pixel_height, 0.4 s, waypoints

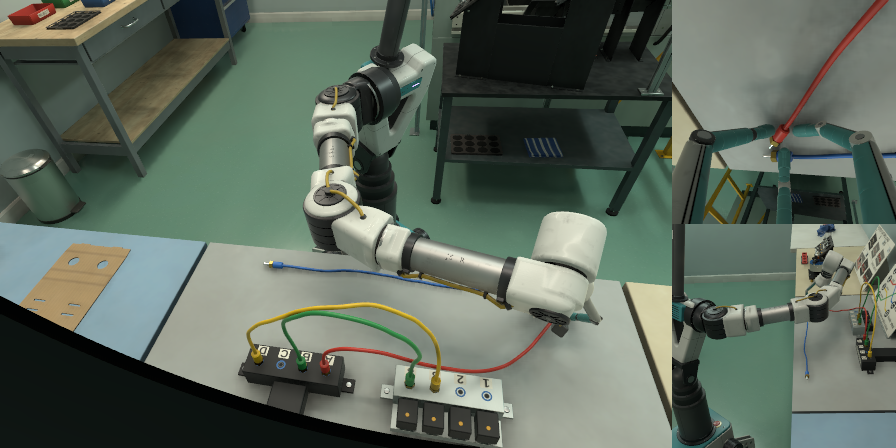R 365 695 442, 32 91 26, -63 0 78, 25, tips 0 -19 199, 16 10 199, -16 10 199. Base. Camera 712, -6 70 71, 100 8 0

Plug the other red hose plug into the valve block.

R556310009500500500501t500500500i501500501m500500500 B500500500
